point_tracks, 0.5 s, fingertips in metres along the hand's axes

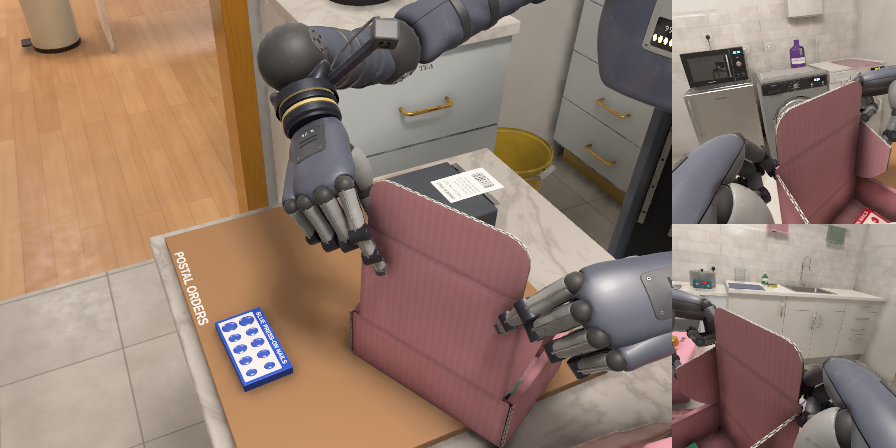R 43 23 612, 51 83 23, -21 38 -90, 29, tips 14 16 125, 15 77 125, 6 43 74, -10 40 66, -21 39 59. L 168 80 537, -44 38 82, 87 -7 49, 32, tips 14 -14 125, 15 -78 126, 6 -43 74, -10 -40 66, -21 -39 60. Base. Camera 574, -2 -78 -63
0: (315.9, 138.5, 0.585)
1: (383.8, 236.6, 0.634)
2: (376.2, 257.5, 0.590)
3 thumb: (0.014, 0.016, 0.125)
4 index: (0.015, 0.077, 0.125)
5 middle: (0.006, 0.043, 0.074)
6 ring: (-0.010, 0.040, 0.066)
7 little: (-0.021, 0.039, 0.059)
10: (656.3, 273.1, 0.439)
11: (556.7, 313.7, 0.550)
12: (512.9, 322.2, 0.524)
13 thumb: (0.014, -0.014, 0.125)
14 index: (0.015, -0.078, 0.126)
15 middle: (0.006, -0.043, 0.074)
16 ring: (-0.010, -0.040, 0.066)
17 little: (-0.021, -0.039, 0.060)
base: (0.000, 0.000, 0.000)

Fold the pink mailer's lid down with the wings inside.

0: (318.3, 141.0, 0.583)
1: (386.4, 238.8, 0.632)
2: (380.1, 259.2, 0.590)
3 thumb: (0.016, 0.018, 0.124)
4 index: (0.014, 0.077, 0.125)
10: (647.2, 270.3, 0.441)
11: (547.8, 311.4, 0.551)
12: (509.4, 318.0, 0.529)
13 thumb: (0.017, -0.020, 0.124)
14 index: (0.015, -0.076, 0.125)
15 middle: (0.006, -0.042, 0.075)
